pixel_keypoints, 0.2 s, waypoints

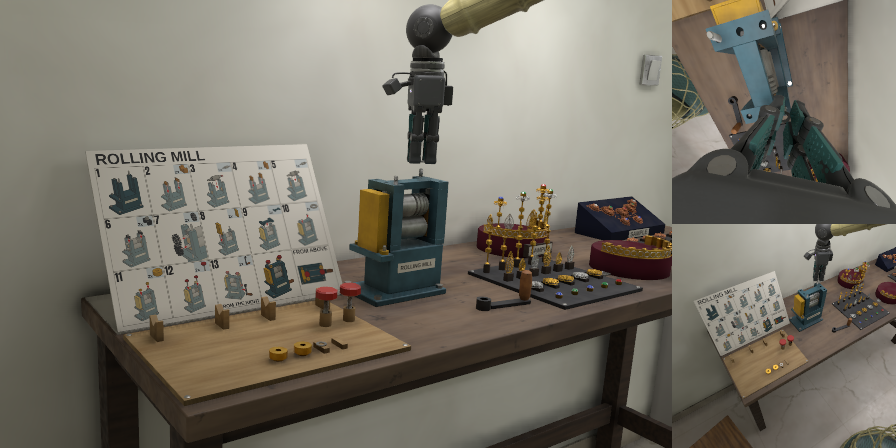R 165 -135 1323, -3 97 22, -7 -22 97, 11. Base. Camera 400, 4 -98 -22

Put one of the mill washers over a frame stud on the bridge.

R588301500585398504583396496 B500500500
